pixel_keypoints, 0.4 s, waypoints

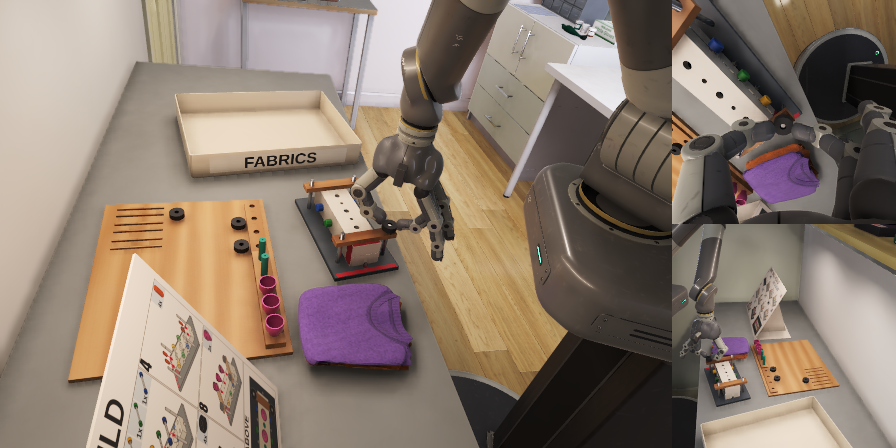R 99 -1 826, -14 77 63, 93 32 -19, 19, tips 0 -23 158, 30 103 172, 0 19 161, -30 94 176. Camera 588, 14 -77 -62

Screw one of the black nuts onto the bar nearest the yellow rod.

R568415500548494504558505497t500508495i500493503m500485492r500501500
